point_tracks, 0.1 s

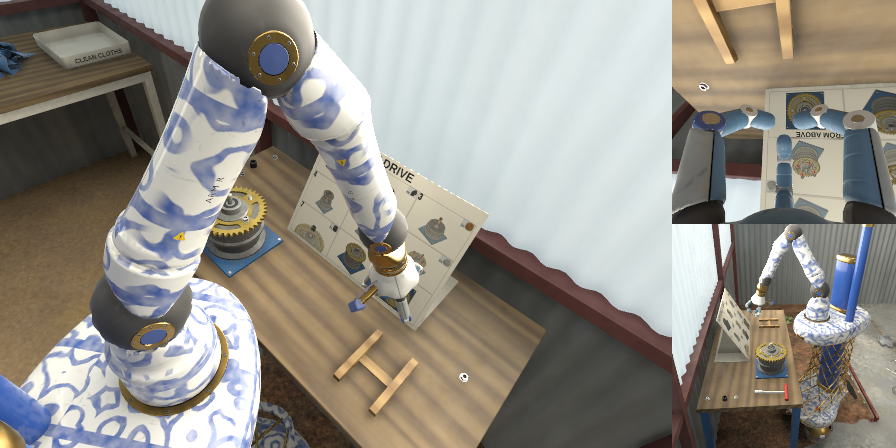R 127 151 768, 23 57 79, -19 -77 61, 24, tips 0 -20 132, 17 9 132, -17 10 132. Base. Camera 756, 7 -69 -72
0: (391.2, 269.3, 0.674)
1: (400.8, 307.1, 0.755)
2: (394.6, 288.0, 0.782)
3: (0.000, -0.020, 0.132)
4: (0.017, 0.009, 0.132)
5: (-0.017, 0.010, 0.132)
base: (0.000, 0.000, 0.000)

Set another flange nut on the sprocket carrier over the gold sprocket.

0: (420.0, 291.0, 0.657)
1: (428.7, 329.3, 0.734)
2: (422.5, 309.2, 0.761)
3: (0.000, -0.019, 0.132)
